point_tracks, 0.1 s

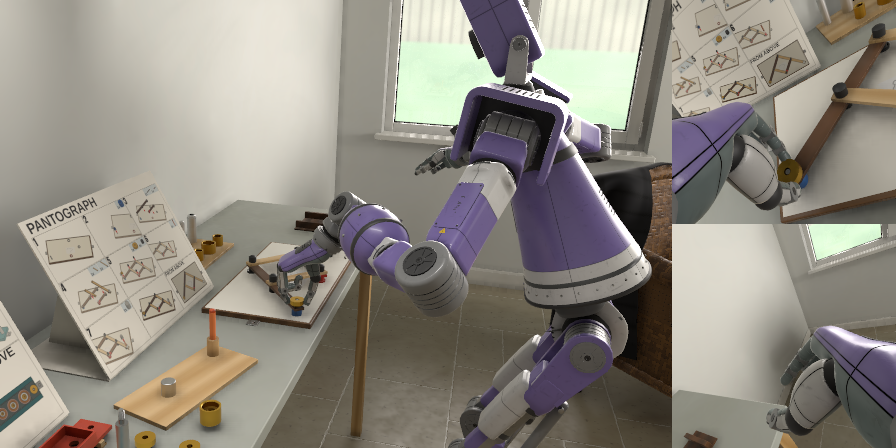R 252 -164 1938, -83 48 28, 15 -29 94, 19, tips 15 23 124, 15 71 126, 7 44 74, -10 40 66. L -82 155 1326, -4 95 31, 100 4 0, 14, tips 15 -26 124, 18 -65 125, 7 -44 70, -10 -41 62. Base. Camera 1422, 4 -95 -30
0: (453.2, 148.7, 1.904)
1: (418.0, 170.3, 1.919)
2: (418.4, 167.6, 1.956)
3: (0.015, 0.023, 0.124)
4: (0.015, 0.071, 0.126)
5: (0.007, 0.044, 0.074)
6: (-0.010, 0.040, 0.066)
10: (296.8, 243.3, 1.289)
11: (303.6, 298.1, 1.326)
12: (287.4, 297.4, 1.326)
13: (0.015, -0.026, 0.124)
14: (0.018, -0.065, 0.125)
15: (0.007, -0.044, 0.070)
16: (-0.010, -0.041, 0.062)
base: (0.000, 0.000, 0.000)

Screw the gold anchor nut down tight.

0: (453.2, 148.8, 1.904)
1: (418.0, 170.3, 1.920)
2: (418.4, 167.6, 1.956)
4: (0.015, 0.071, 0.125)
5: (0.007, 0.043, 0.073)
10: (296.8, 243.3, 1.289)
11: (300.4, 297.9, 1.326)
12: (290.7, 297.5, 1.326)
13: (0.011, -0.027, 0.124)
14: (0.020, -0.064, 0.125)
16: (-0.010, -0.041, 0.061)
